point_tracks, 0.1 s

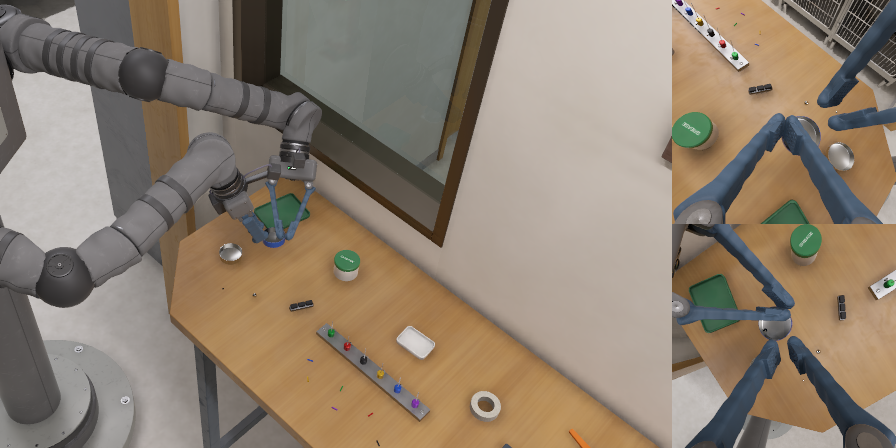R -163 15 1665, 26 54 80, 38 70 -60, 11. L -107 21 1703, -12 99 5, -99 -12 0, 0. Camera 1386, 8 -67 -74
0: (235.4, 197.2, 1.569)
1: (253.8, 224.9, 1.674)
2: (258.6, 235.6, 1.655)
10: (290.7, 176.6, 1.697)
11: (279.4, 232.5, 1.703)
12: (288.8, 233.6, 1.703)

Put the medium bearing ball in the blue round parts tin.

0: (212.5, 213.8, 1.522)
1: (237.5, 239.0, 1.627)
2: (241.9, 250.3, 1.608)
10: (287.3, 167.4, 1.720)
11: (280.0, 223.2, 1.726)
12: (289.4, 223.7, 1.727)
